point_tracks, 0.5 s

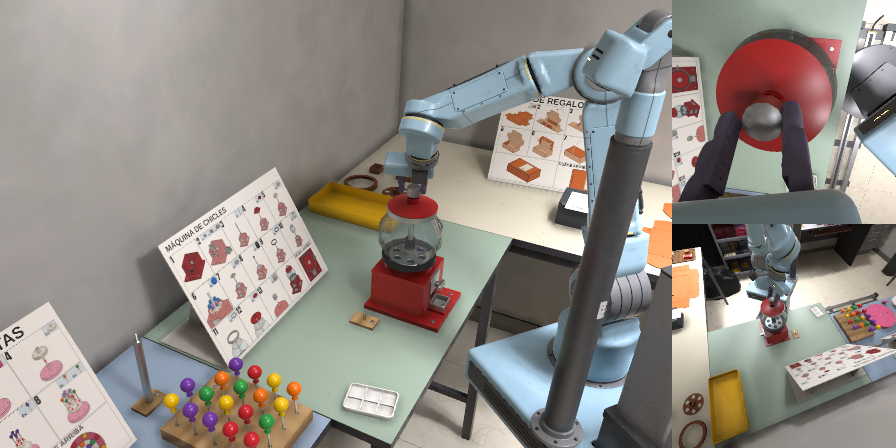R 185 -78 1345, 8 61 79, 98 11 -18, 36. Base. Camera 918, 0 -86 -50
0: (421.4, 148.1, 1.251)
1: (407.0, 185.8, 1.351)
2: (432.5, 188.3, 1.340)
base: (0.000, 0.000, 0.000)

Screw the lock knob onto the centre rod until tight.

0: (424.5, 143.3, 1.267)
1: (407.7, 187.1, 1.352)
2: (433.0, 188.5, 1.347)
